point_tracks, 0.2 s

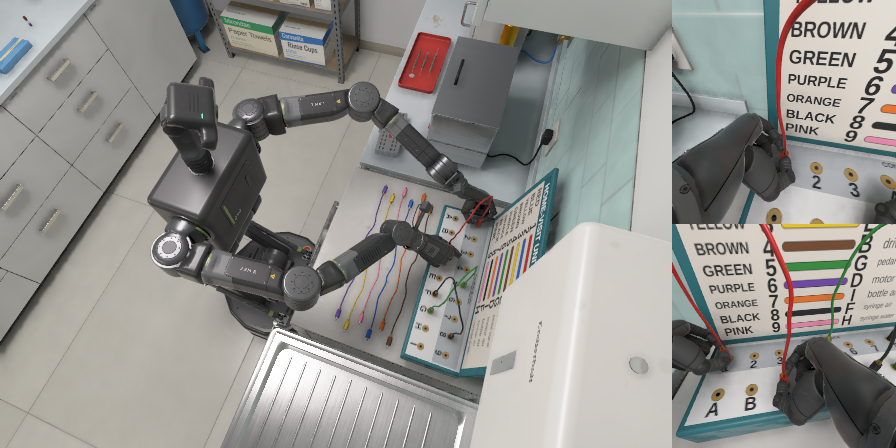R 345 67 1219, 52 -4 86, 69 61 -39, 2, tips 18 34 106, 19 58 107, 6 46 62, -10 43 56, -22 42 51. L 445 -2 1240, 17 87 46, -98 17 5, 2, tips 18 -34 106, 19 -57 108, 6 -45 62, -10 -44 56, -22 -42 51. Base. Camera 1222, -7 -43 -90
0: (436.5, 248.6, 1.116)
1: (445.3, 242.6, 1.224)
2: (451.2, 247.2, 1.215)
3: (0.018, 0.034, 0.106)
4: (0.019, 0.058, 0.107)
5: (0.006, 0.046, 0.062)
6: (-0.010, 0.043, 0.056)
7: (-0.022, 0.042, 0.051)
10: (478.3, 187.1, 1.185)
11: (475.2, 223.1, 1.240)
12: (482.2, 221.8, 1.239)
13: (0.018, -0.034, 0.106)
14: (0.019, -0.057, 0.108)
15: (0.006, -0.045, 0.062)
16: (-0.010, -0.044, 0.056)
17: (-0.022, -0.042, 0.051)
base: (0.000, 0.000, 0.000)

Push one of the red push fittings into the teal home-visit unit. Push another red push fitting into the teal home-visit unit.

0: (436.0, 249.9, 1.131)
1: (444.6, 244.2, 1.238)
2: (449.8, 248.3, 1.230)
3: (0.020, 0.059, 0.090)
4: (0.023, 0.035, 0.091)
6: (-0.010, 0.044, 0.055)
7: (-0.021, 0.042, 0.050)
10: (477.1, 190.2, 1.198)
11: (473.7, 225.5, 1.254)
12: (480.3, 224.4, 1.253)
13: (0.020, -0.059, 0.091)
14: (0.024, -0.035, 0.091)
16: (-0.011, -0.044, 0.055)
